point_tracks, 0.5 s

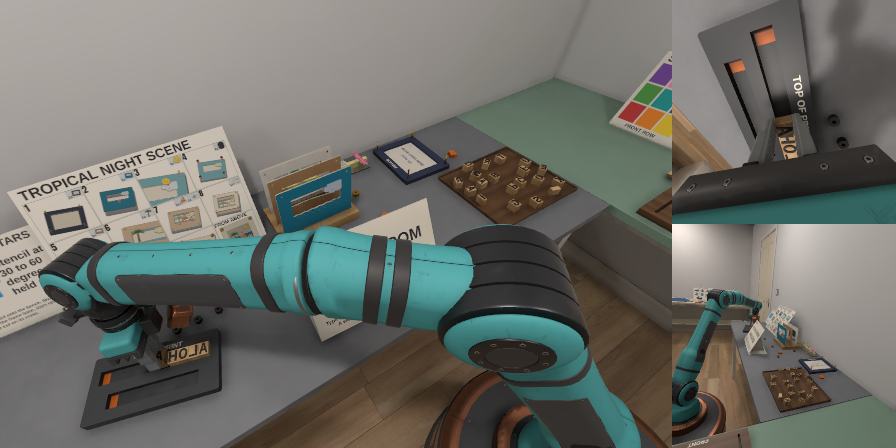R -342 250 603, 10 79 60, -25 -57 79, 24. Base. Camera 632, -6 -68 -73
0: (121.9, 316.1, 0.531)
1: (151.7, 366.0, 0.586)
2: (156.3, 345.1, 0.621)
base: (0.000, 0.000, 0.000)

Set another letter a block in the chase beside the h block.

0: (124.4, 331.3, 0.520)
1: (157.5, 364.2, 0.601)
2: (158.6, 353.9, 0.614)
base: (0.000, 0.000, -0.001)
